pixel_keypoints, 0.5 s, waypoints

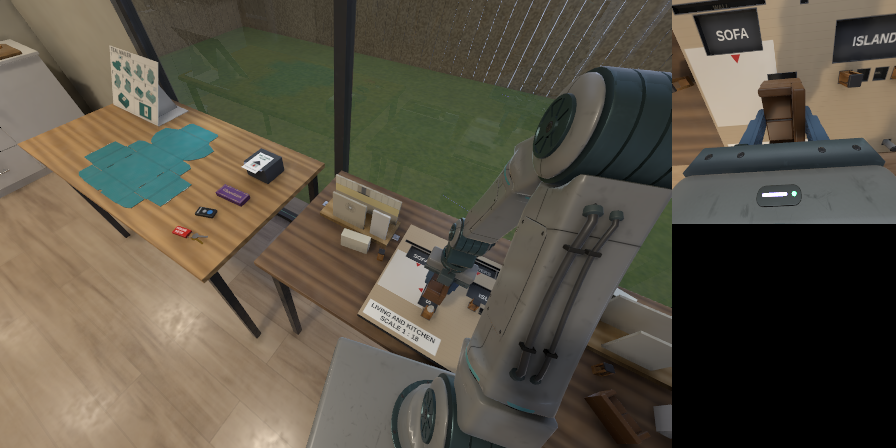R 286 167 740, 0 63 78, 84 42 -34, 50. Base. Camera 777, 0 -63 -78

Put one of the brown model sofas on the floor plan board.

R614558512590583508610599514 B500500500
